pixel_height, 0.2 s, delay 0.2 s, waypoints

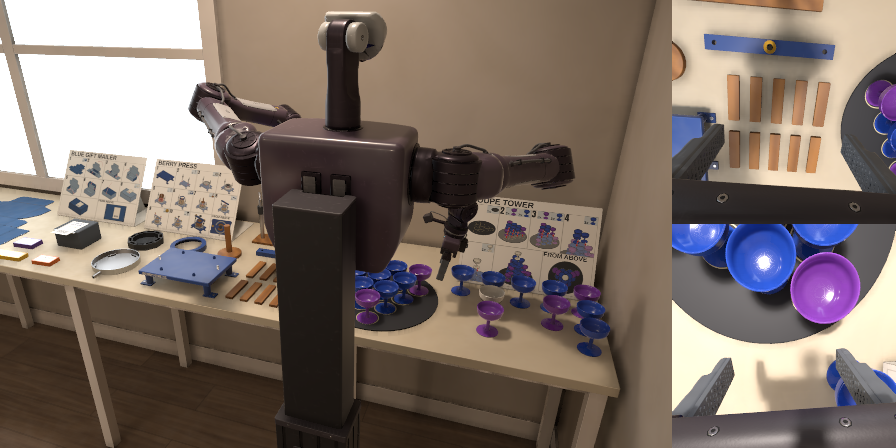R 321 749 1345, -20 98 6, 28 0 96, 96. L -167 612 1559, 0 100 0, 94 0 -33, 110. Base. Camera 877, 0 41 91, 100 1 0

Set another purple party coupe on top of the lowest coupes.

R450272127500518500500 L286201265 B501500500
